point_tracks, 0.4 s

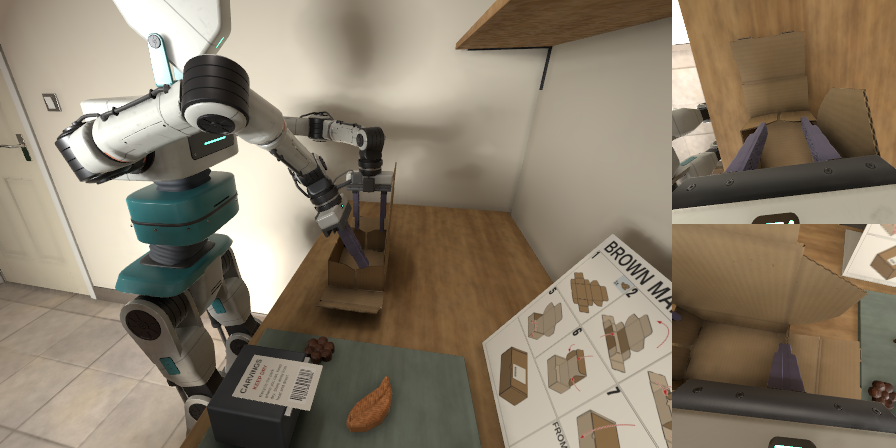R 66 94 794, 48 83 28, -18 41 -89, 0. L 101 6 976, 3 91 41, 98 5 -19, 63. Base. Camera 493, -1 -91 -41
0: (338.5, 220.6, 0.760)
1: (362.1, 259.2, 0.803)
2: (361.2, 263.3, 0.785)
10: (368.9, 187.0, 0.926)
11: (382.3, 225.7, 0.968)
12: (354.9, 224.3, 0.983)
base: (0.000, 0.000, 0.000)

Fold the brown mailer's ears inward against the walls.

0: (340.1, 213.8, 0.751)
1: (361.9, 251.9, 0.807)
2: (359.7, 261.1, 0.766)
10: (370.1, 190.7, 0.931)
11: (382.7, 229.1, 0.973)
12: (355.7, 227.4, 0.988)
